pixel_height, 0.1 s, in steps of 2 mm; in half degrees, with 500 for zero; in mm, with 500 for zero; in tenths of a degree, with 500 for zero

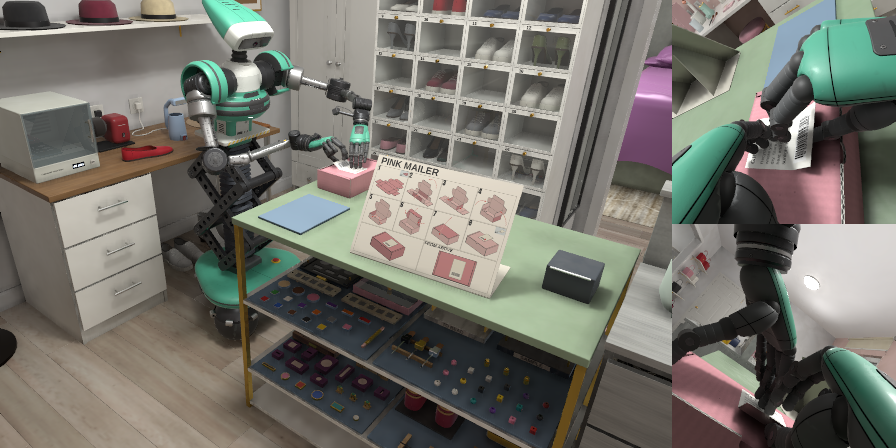R 39 644 1886, 64 61 -46, 50 -79 -36, 19, tips 15 29 125, 24 63 125, 6 62 125, -10 40 66, -21 39 60. L 90 659 1918, 2 100 3, 12 -3 99, 96, tips 15 22 117, 21 -116 118, 4 -117 119, -12 -117 116, -28 -112 96. Base. Camera 1594, 1 44 90, 100 -3 0

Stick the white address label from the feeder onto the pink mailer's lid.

R342159473500500500499t501501500i500500500m500500500r500500500l500500500 L354161463504500500500t499499500i500500500m499500501r500500500l499499499 B500500500
